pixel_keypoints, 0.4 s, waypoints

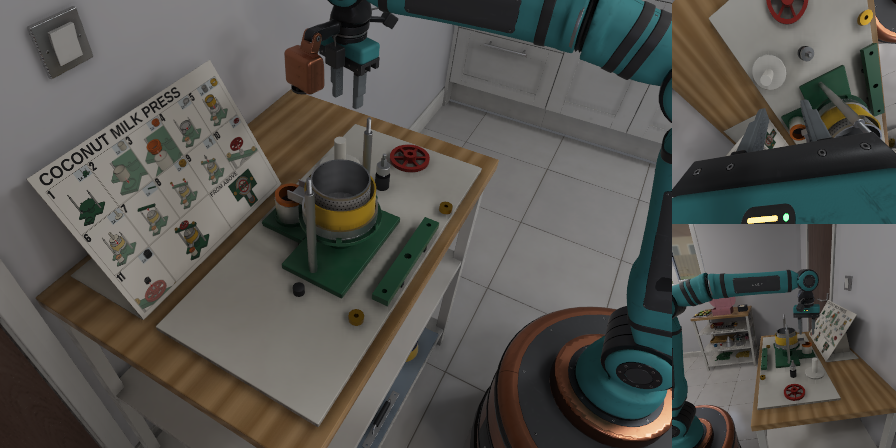R 23 -248 1019, -1 70 71, 68 52 -51, 46. Camera 792, 0 -69 -72

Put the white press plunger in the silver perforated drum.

R503295618496357611511381609
